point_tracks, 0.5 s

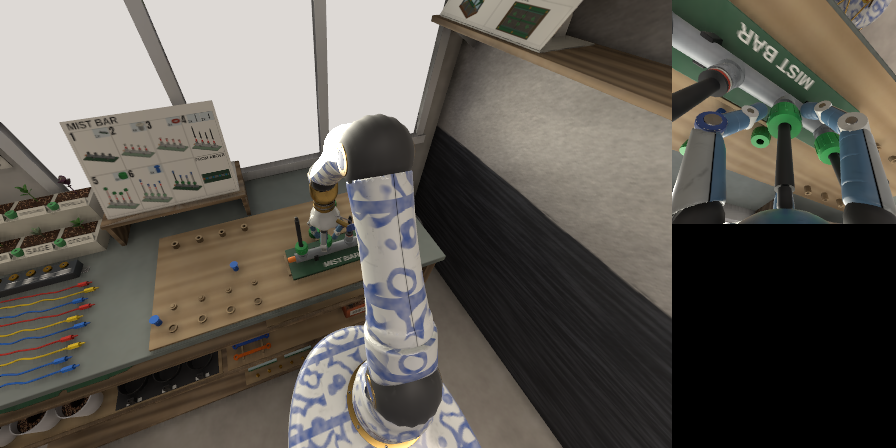R -32 49 838, 0 66 75, -90 33 -29, 44, tips 0 -30 146, 26 15 146, -26 15 146. Base. Camera 1514, 0 -66 -75
0: (323.7, 212.2, 0.748)
1: (333.9, 234.9, 0.847)
2: (315.5, 241.9, 0.828)
3: (0.000, -0.030, 0.146)
4: (0.026, 0.015, 0.146)
5: (-0.026, 0.015, 0.146)
base: (0.000, 0.000, 0.000)

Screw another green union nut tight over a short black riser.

0: (323.0, 212.2, 0.747)
1: (325.4, 230.4, 0.859)
2: (323.7, 246.6, 0.816)
3: (0.000, -0.031, 0.146)
4: (0.026, 0.015, 0.147)
